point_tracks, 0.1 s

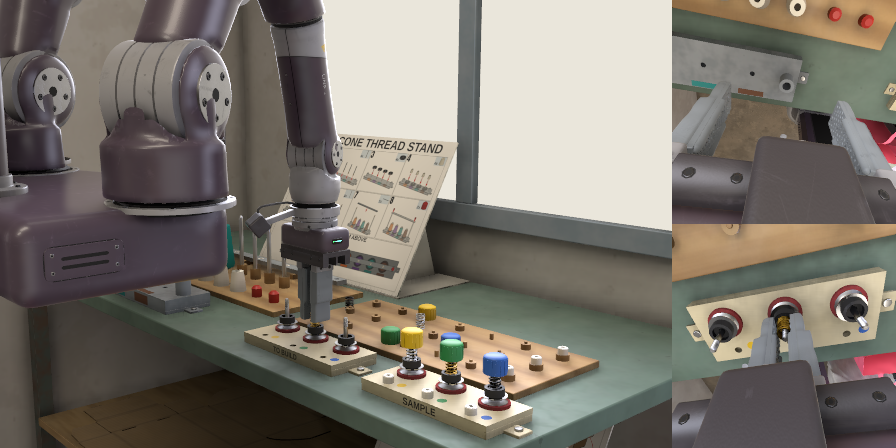R -29 123 1213, 0 99 17, 65 13 -75, 13. L -231 -52 1458, 0 99 17, 64 13 -75, 94. Base. Camera 385, -1 -99 -17
0: (314.3, 226.4, 1.193)
1: (307.3, 307.9, 1.225)
2: (322.0, 312.6, 1.201)
10: (196.6, 121.1, 1.438)
11: (217.1, 195.7, 1.415)
12: (181.7, 189.1, 1.501)
base: (0.000, 0.000, 0.000)

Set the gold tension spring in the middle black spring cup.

0: (314.4, 227.0, 1.193)
1: (304.5, 307.5, 1.231)
2: (325.0, 314.2, 1.196)
10: (196.7, 121.1, 1.438)
11: (217.0, 195.6, 1.415)
12: (181.7, 189.0, 1.501)
